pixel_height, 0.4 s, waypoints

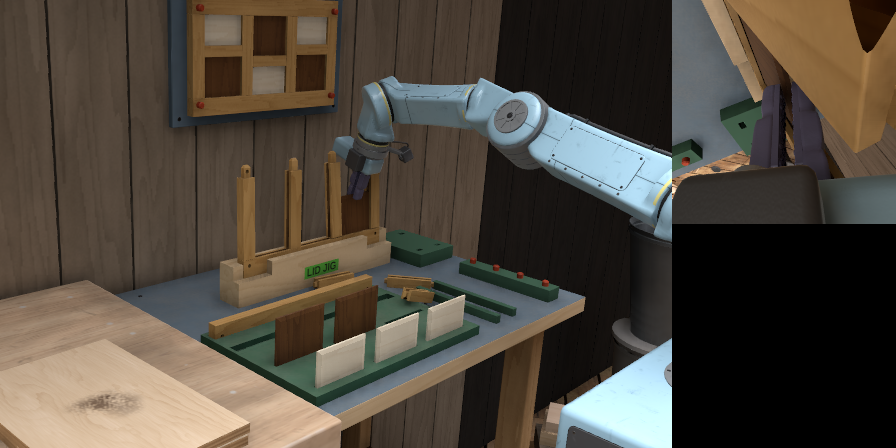R 57 368 1514, -22 95 22, -67 -31 67, 6. Base. Camera 511, 1 28 96, 100 -5 0

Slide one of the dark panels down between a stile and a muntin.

R355193139500500500515 B500501500
